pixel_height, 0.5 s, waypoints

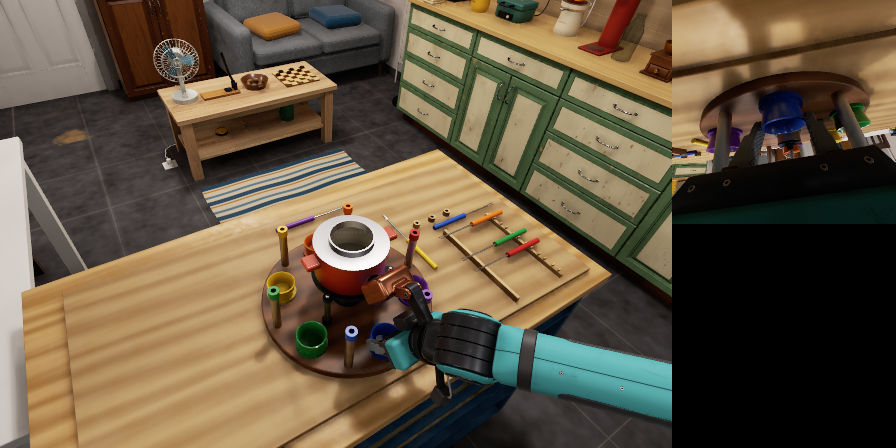R 114 662 411, -36 76 53, -83 0 -56, 57. Camera 726, 2 68 73, 100 -3 0

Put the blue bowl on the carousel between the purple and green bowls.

R386335062500499500512
